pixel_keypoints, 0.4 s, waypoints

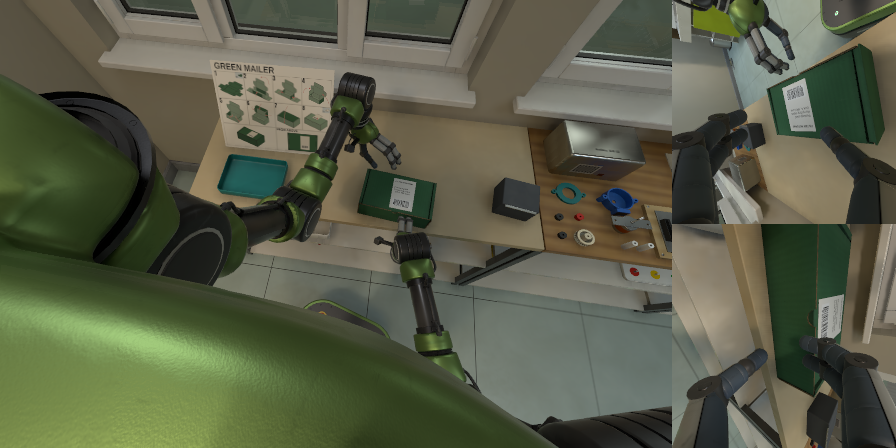R 213 16 909, 17 -47 87, 13 -86 -49, 36, tips 0 -27 146, 12 25 147, -12 28 147. L 145 -184 844, 58 68 45, -51 -13 85, 80, tips 0 49 145, 12 -48 147, -12 -48 147. Base. Camera 909, 0 -39 -92

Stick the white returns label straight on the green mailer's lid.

R583562383577540402583511390t500493500i500508500m500506499 L525359499535410503559407494t500500500i500500500m500500500
